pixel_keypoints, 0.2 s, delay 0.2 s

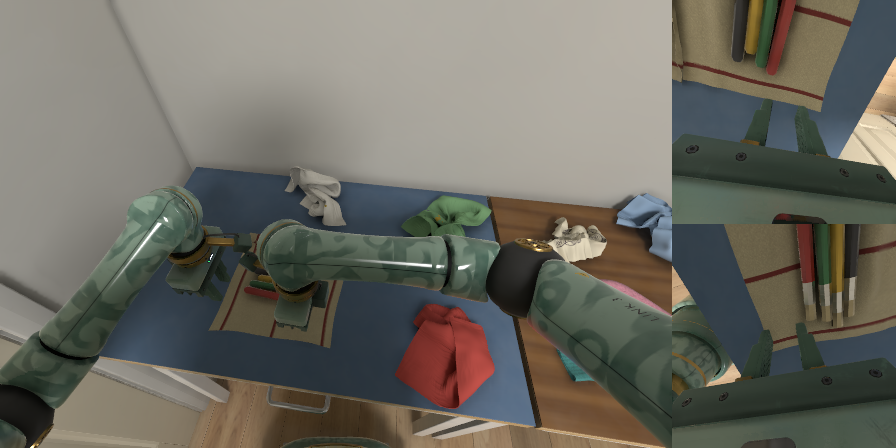R -58 165 565, 0 61 79, 17 -78 60, 30. L -225 120 591, 6 62 78, -16 78 -61, 30. Base. Head 0 52. Camera 1383, 0 -62 -79

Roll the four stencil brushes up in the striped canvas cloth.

R463619497467678497473639497 L369591478385653482395616483 B500500500
